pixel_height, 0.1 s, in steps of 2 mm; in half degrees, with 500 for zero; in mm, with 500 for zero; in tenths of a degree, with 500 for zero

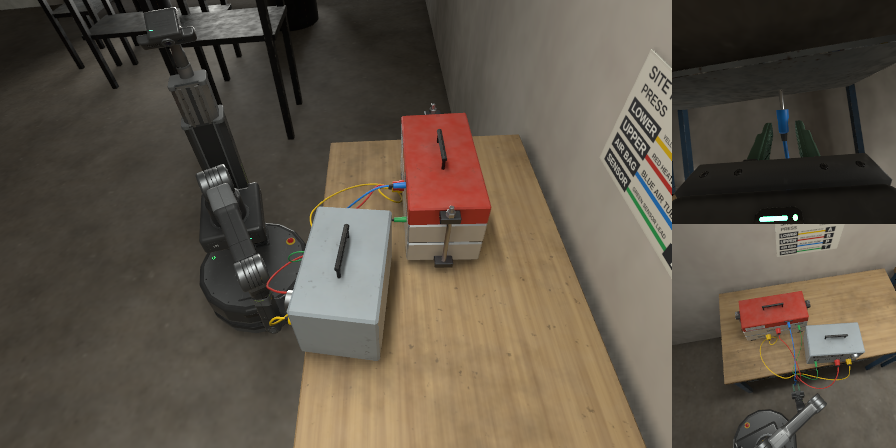R -179 1480 822, 93 37 -8, 10 -5 99, 32. Base. Camera 1800, -8 73 68, 99 10 0

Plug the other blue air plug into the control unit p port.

R331320160501500500500 B500500500
